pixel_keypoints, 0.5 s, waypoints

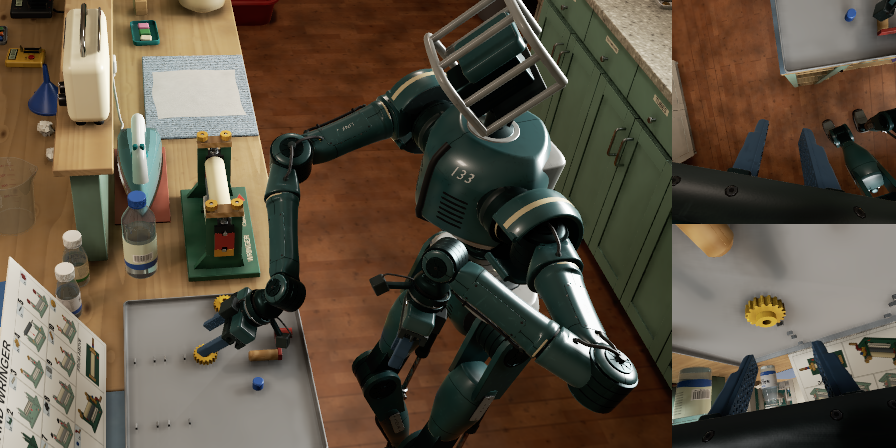R -254 224 1775, -76 46 46, -7 64 -76, 59. L 105 221 1538, -33 79 52, 16 -50 85, 34. Base. Camera 2286, 9 -75 -65

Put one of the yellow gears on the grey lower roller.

R413651526 B500500500
